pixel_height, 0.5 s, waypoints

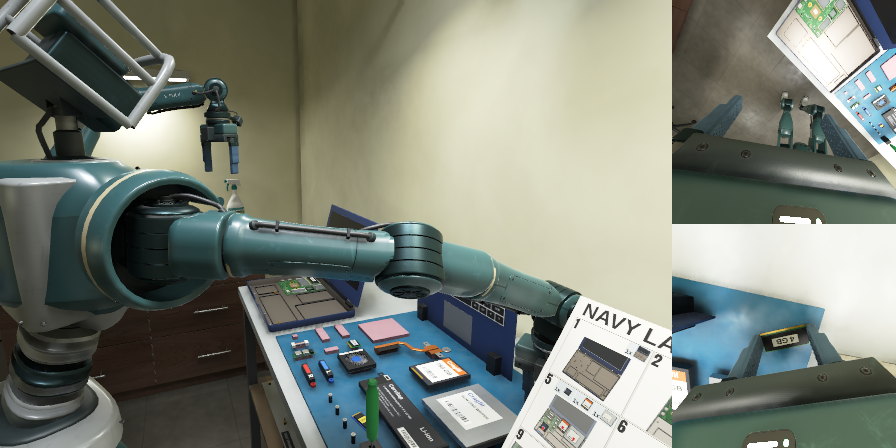R 380 468 616, 13 98 12, 71 -1 -70, 62. L -324 84 1116, 0 100 0, 78 0 -63, 110. Base. Camera 490, 0 21 98, 100 1 0

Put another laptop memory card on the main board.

R549333156500498500486 B500500500
